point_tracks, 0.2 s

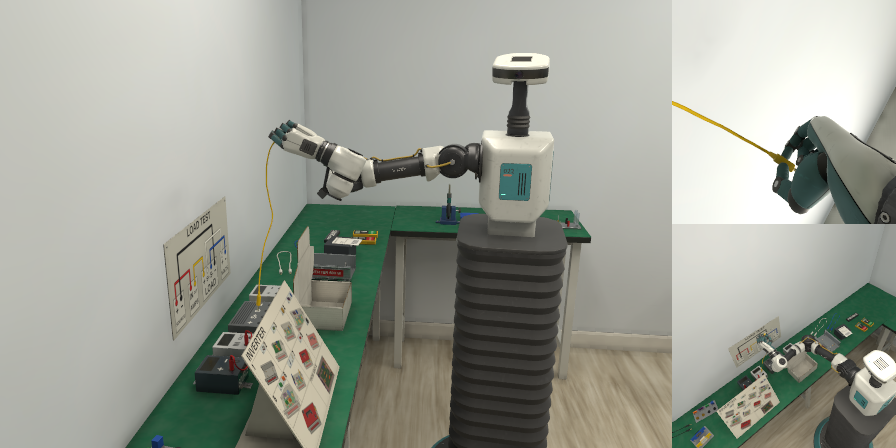R -161 -247 1681, -62 -48 63, -67 -9 -73, 0, tips 18 35 106, 19 55 108, 7 45 63, -10 43 56, -22 42 51. Base. Camera 920, -1 -96 -30
0: (301.7, 149.9, 1.606)
1: (278.5, 132.8, 1.689)
2: (273.1, 131.3, 1.674)
3: (0.018, 0.035, 0.106)
4: (0.019, 0.055, 0.108)
5: (0.007, 0.045, 0.063)
6: (-0.010, 0.043, 0.056)
7: (-0.022, 0.042, 0.051)
base: (0.000, 0.000, 0.000)

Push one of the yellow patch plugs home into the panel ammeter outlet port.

0: (301.4, 150.0, 1.607)
1: (278.3, 132.9, 1.689)
2: (272.8, 131.5, 1.675)
3: (0.020, 0.050, 0.098)
4: (0.023, 0.040, 0.097)
5: (0.006, 0.045, 0.064)
7: (-0.022, 0.041, 0.051)
base: (-0.043, -0.004, 0.025)
